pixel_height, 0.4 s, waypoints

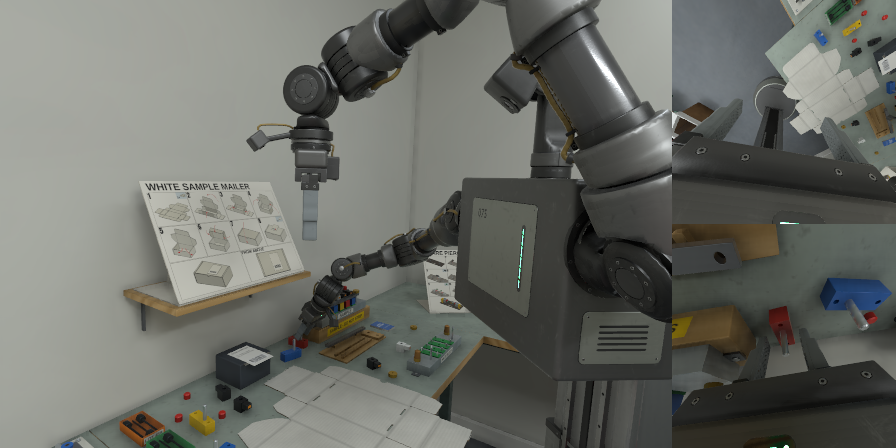R -101 556 1330, -44 86 25, -50 0 -87, 42. L -41 83 630, 0 100 0, -8 0 100, 110. Camera 605, 0 12 99, 100 -3 0

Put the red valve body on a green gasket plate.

R298338023500500500500 L308226522500500500500
